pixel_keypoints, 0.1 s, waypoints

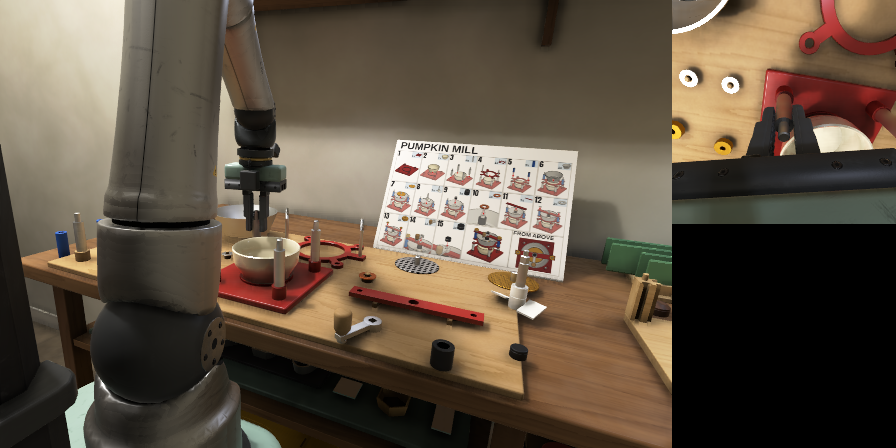R -160 1 771, -4 97 26, 99 8 -12, 17. Base. Camera 1117, 5 -96 -26

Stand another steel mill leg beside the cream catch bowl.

R420413500416501499425502502 B500501500
